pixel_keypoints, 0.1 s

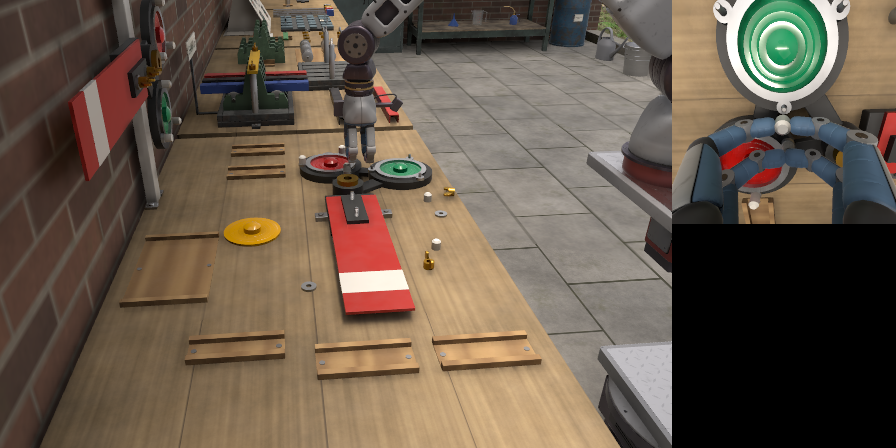R 50 -137 1288, 2 89 46, 9 46 -88, 11, tips 18 -14 130, 18 13 131, -18 7 128, -18 -6 128. Base. Camera 522, -1 -88 -47

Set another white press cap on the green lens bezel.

R522324500521402496523407504t500505498i500492496m500498499r500502499 B500500500
